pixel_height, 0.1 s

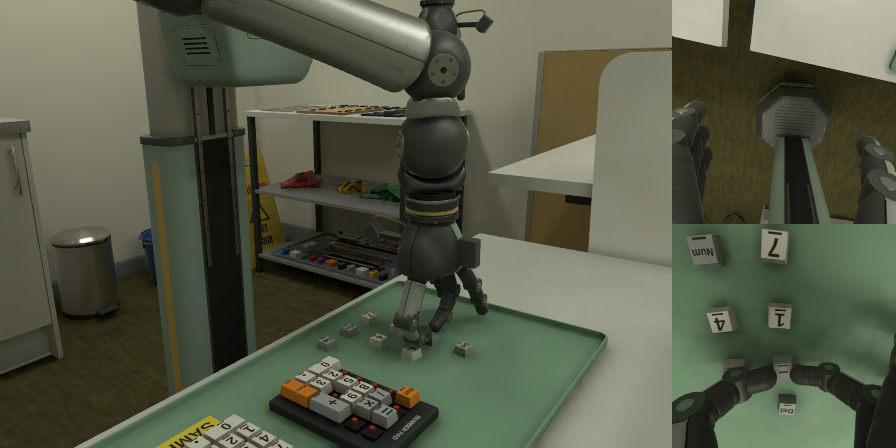R 108 315 615, 2 100 2, 62 -3 78, 10, tips 0 -15 129, 23 95 136, 0 12 130, -23 96 135. L 178 51 1041, 0 100 0, -53 0 -85, 126, tips 0 76 145, 23 -74 147, 0 -74 147, -23 -74 147. Base. Camera 327, 0 27 96, 100 2 0

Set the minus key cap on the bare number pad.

R429323030500500500490t500502499i500496502m500495498r500493504 L434093276500500500500 B500500500
